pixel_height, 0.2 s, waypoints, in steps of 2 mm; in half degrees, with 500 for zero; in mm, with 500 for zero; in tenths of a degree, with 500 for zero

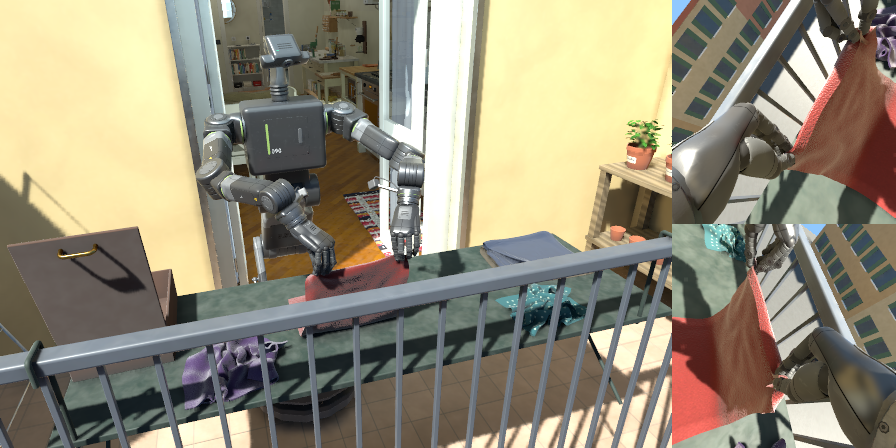R -64 627 1086, 0 100 0, 92 0 -40, 2, tips 13 38 125, 17 53 126, 4 56 125, -12 46 120, -28 49 109. L 145 627 1140, 0 100 0, 27 0 96, 0, tips 14 -38 125, 18 -53 126, 4 -52 126, -12 -47 122, -27 -49 109. Base. Camera 1623, -2 42 91, 100 4 0

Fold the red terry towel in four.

R321269497500500500498t504526489i503484493m501494497r500500500l500500500 L398256497500500500500t504474489i501515494m500507497r500500500l499500500 B500500500
